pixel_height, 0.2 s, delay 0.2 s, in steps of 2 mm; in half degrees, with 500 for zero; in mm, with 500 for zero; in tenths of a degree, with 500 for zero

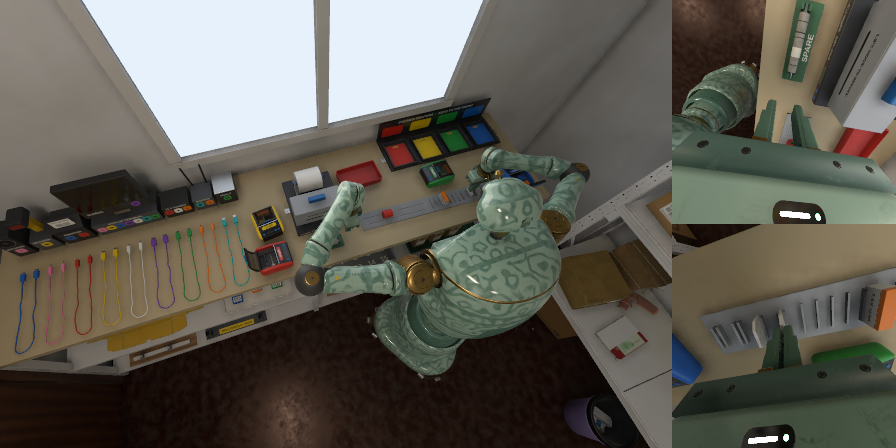R 642 1168 781, 0 100 0, -96 0 -29, 3. L 72 1046 528, 0 100 -1, -30 1 95, 23. Base. Camera 2043, 3 89 45, 100 -3 0

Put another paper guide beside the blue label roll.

R475182459500500500497 L346224499 B500500500
